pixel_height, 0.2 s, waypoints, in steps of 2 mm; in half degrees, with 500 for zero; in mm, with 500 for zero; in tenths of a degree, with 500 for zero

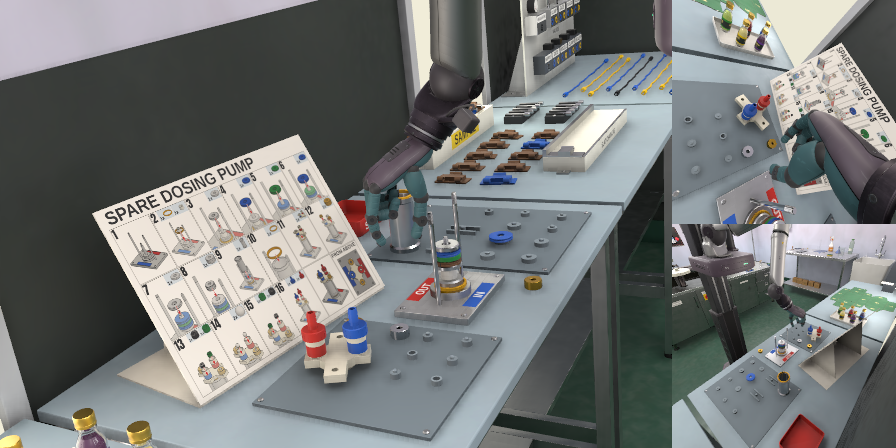R 35 412 1124, -1 100 0, -98 -1 -22, 23, tips 15 20 125, 15 73 126, 7 43 74, -10 40 66, -21 39 60. Base. Camera 1369, -4 32 95, 99 13 0

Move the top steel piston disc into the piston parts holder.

R419201493502497500501t500500500i500500499m500500500r500500500l500500499 B500500500
